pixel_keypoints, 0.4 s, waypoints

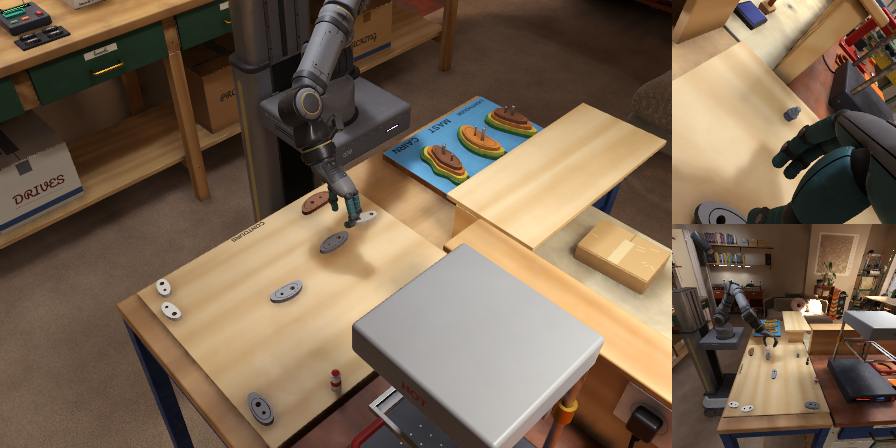R 14 -20 1219, 2 72 69, 60 54 -59, 37, tips 12 15 104, 18 64 105, 3 64 105. Base. Camera 916, -2 -73 -69

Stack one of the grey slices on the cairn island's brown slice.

R494454540487512535503533539t500501500i500498500m500498500 B500500500
